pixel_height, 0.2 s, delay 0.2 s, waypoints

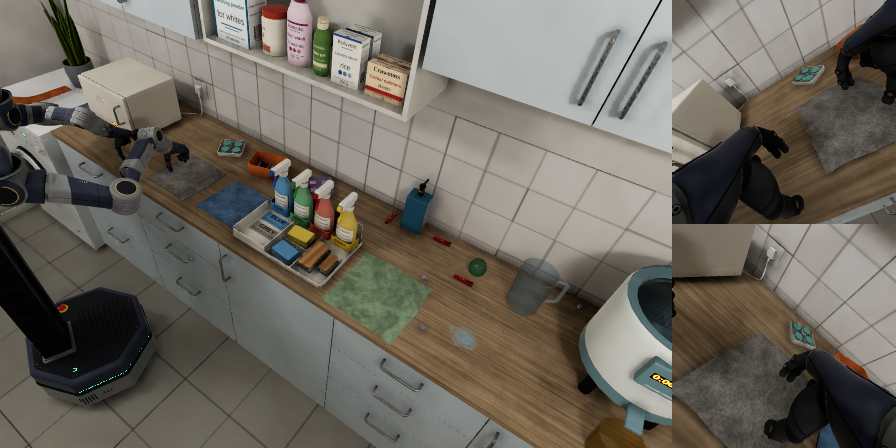R -588 1091 1431, -4 100 3, 41 -1 91, 63, tips 15 8 125, 23 86 126, 7 85 125, -10 41 66, -21 39 59. L -789 1081 1478, 11 99 -5, -52 1 -85, 62, tips 15 -8 125, 24 -85 126, 6 -85 125, -10 -40 66, -21 -39 59. Base. Camera 1197, 5 70 72, 100 -7 0

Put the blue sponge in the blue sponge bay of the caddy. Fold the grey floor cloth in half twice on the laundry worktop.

R177163103500500500501t500500499i500500500m500500500r500500500l500500500 L131152113500498500499t500501500i500499500m500500500r500500500l499500499 B500500499
